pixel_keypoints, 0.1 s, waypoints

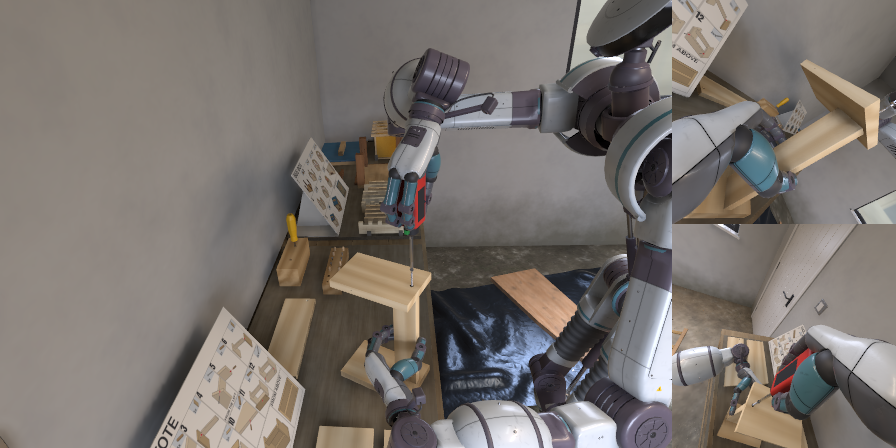R 144 -19 810, 6 86 51, -63 43 -65, 36, tips 21 28 153, 29 83 154, 6 85 155. L 156 258 977, 55 -45 71, 83 21 -51, 48, tips 22 -24 153, 30 -93 154, 6 -93 154. Base. Camera 1704, -9 -87 -49

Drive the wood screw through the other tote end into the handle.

R577394503581478496570492508t504541486i500473491m501486494 L542723500579676503557664497t504459488i499528492m500515496 B499500500
